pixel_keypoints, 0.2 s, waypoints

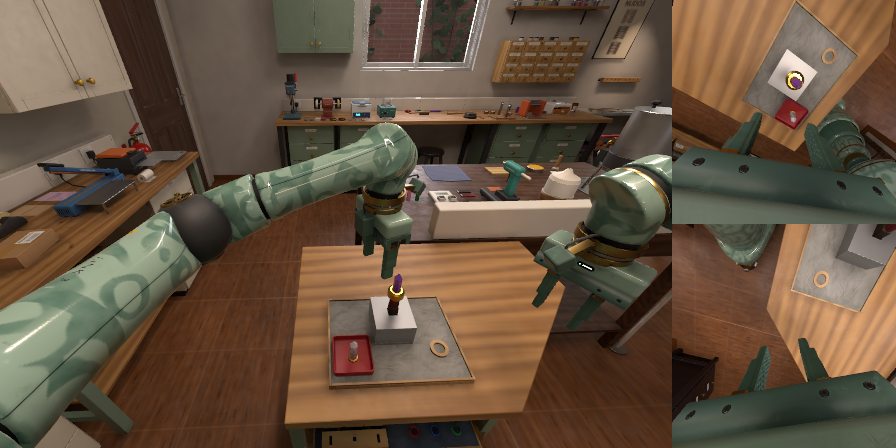R 358 139 426, -1 83 55, -53 -47 70, 40. L 80 70 508, 1 83 55, 39 51 -77, 60. Base. Camera 579, 0 -83 -56

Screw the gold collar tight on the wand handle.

R759541499740647499699608499 L522472478530575478511536481 B500500500
